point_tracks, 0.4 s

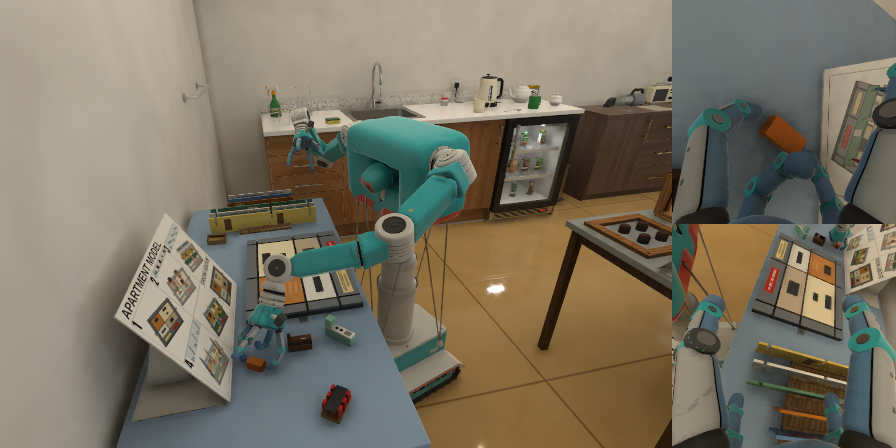R -121 -255 1459, 13 90 -42, -94 24 23, 126, tips 0 -73 123, 72 0 123, 0 72 123, -72 0 123. L -182 313 849, -22 96 -18, -29 -24 -93, 72, tips 0 102 102, 35 0 123, 0 17 79, -35 0 123. Base. Camera 681, -2 -89 -46
0: (301.5, 134.0, 1.509)
1: (321.5, 153.0, 1.442)
2: (287.4, 163.5, 1.476)
3: (0.000, -0.073, 0.123)
4: (0.072, 0.000, 0.123)
5: (0.000, 0.072, 0.123)
6: (-0.072, 0.000, 0.123)
10: (269.1, 307.0, 0.871)
11: (245.8, 361.3, 0.806)
12: (265.2, 357.3, 0.892)
13: (0.000, 0.102, 0.102)
14: (0.035, 0.000, 0.123)
15: (0.000, 0.017, 0.079)
16: (-0.035, 0.000, 0.123)
base: (0.000, 0.000, 0.000)

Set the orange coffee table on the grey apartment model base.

0: (301.5, 134.1, 1.509)
1: (321.5, 153.1, 1.442)
2: (287.3, 163.5, 1.476)
10: (268.9, 307.1, 0.872)
11: (245.6, 361.4, 0.808)
12: (265.1, 357.4, 0.893)
14: (0.026, 0.000, 0.123)
16: (-0.026, 0.000, 0.123)
